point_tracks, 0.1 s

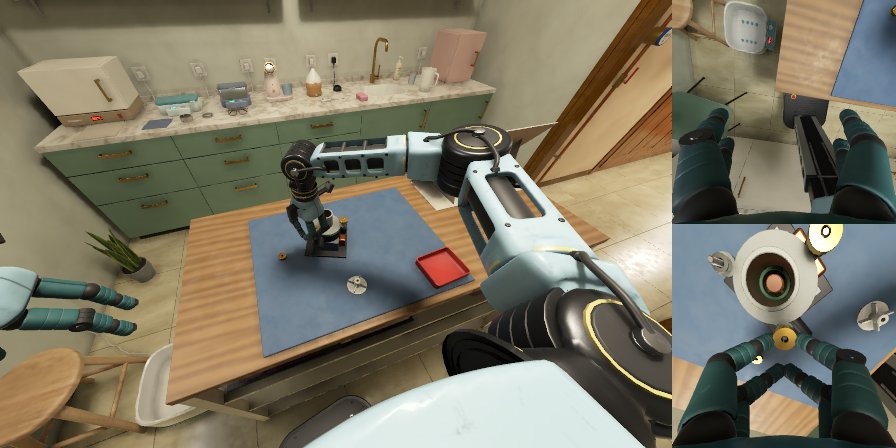R -73 23 619, -1 68 73, 73 51 -47, 17, tips 18 -16 130, 19 18 130, -19 6 127, -19 -6 127. L -329 139 266, 0 69 73, 88 -34 33, 112, tips 19 66 131, 19 -66 131, -19 -66 131, -19 66 131. Base. Head -28 47. Camera 585, 0 -69 -73
0: (304.6, 198.0, 0.532)
1: (304.2, 227.7, 0.628)
2: (313.2, 234.8, 0.610)
3: (0.018, -0.016, 0.130)
4: (0.019, 0.018, 0.130)
5: (-0.019, 0.006, 0.127)
6: (-0.019, -0.006, 0.127)
10: (-77.4, 293.7, 0.179)
11: (123.6, 313.6, 0.288)
12: (-19.8, 371.1, 0.245)
13: (0.019, 0.066, 0.131)
14: (0.019, -0.066, 0.131)
15: (-0.019, -0.066, 0.131)
16: (-0.019, 0.066, 0.131)
base: (0.000, 0.000, 0.000)
head: (-0.494, 0.812)

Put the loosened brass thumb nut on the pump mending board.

0: (308.4, 198.9, 0.529)
1: (307.8, 231.6, 0.617)
2: (315.9, 232.9, 0.614)
3: (0.018, -0.004, 0.125)
4: (0.019, -0.001, 0.123)
5: (-0.019, -0.003, 0.123)
6: (-0.019, 0.002, 0.123)
10: (-76.7, 293.5, 0.179)
11: (123.9, 313.5, 0.288)
12: (-19.4, 371.0, 0.245)
head: (-0.491, 0.812)
